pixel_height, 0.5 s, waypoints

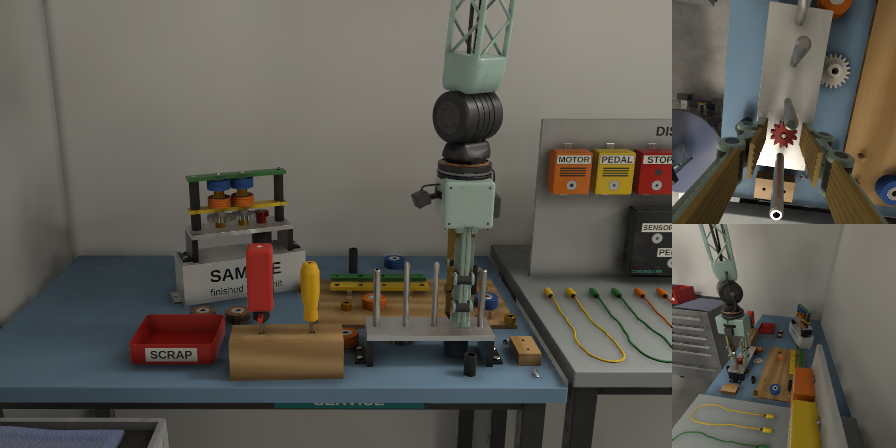R 213 499 1147, 0 100 0, 0 0 100, 46. Camera 563, 0 29 96, 100 0 0

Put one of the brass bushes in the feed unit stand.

R460260152500500500500
